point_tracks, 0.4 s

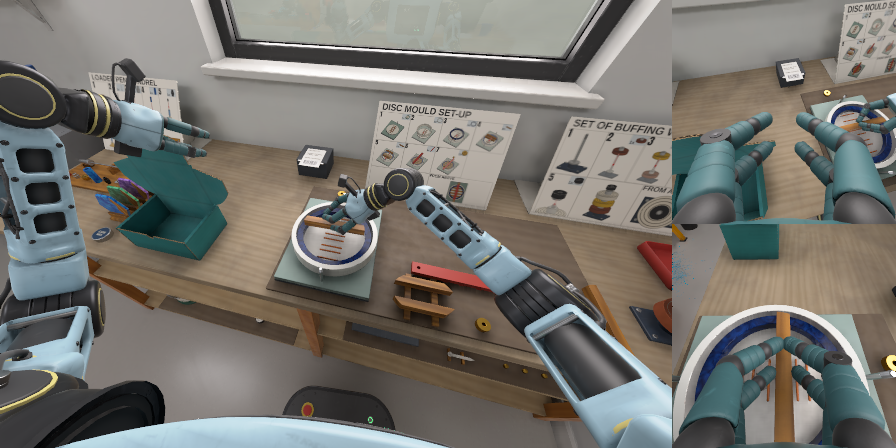R -12 -15 613, -71 32 63, 24 -74 63, 0, tips 19 -7 130, 19 6 130, -19 15 131, -19 -16 131. L -291 -170 459, 35 -10 93, 89 35 -30, 24, tips 19 20 131, 19 -20 131, -19 -20 131, -19 20 131. Base. Camera 557, 0 -65 -76
0: (365.3, 201.0, 0.537)
1: (329.5, 220.2, 0.607)
2: (331.4, 214.9, 0.619)
3: (0.019, -0.007, 0.130)
4: (0.019, 0.006, 0.130)
5: (-0.019, 0.015, 0.131)
6: (-0.019, -0.016, 0.131)
10: (120.1, 120.8, 0.347)
11: (200.5, 142.5, 0.452)
12: (185.5, 137.4, 0.465)
13: (0.019, 0.020, 0.131)
14: (0.019, -0.020, 0.131)
15: (-0.019, -0.020, 0.131)
16: (-0.019, 0.020, 0.131)
base: (0.000, 0.000, 0.000)

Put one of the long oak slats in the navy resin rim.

0: (366.2, 200.8, 0.537)
1: (330.3, 220.0, 0.607)
2: (332.2, 214.8, 0.619)
3: (0.019, -0.006, 0.130)
4: (0.019, 0.003, 0.129)
5: (-0.019, 0.011, 0.130)
6: (-0.019, -0.013, 0.129)
10: (120.1, 120.8, 0.347)
11: (200.5, 142.5, 0.452)
12: (185.6, 137.4, 0.465)
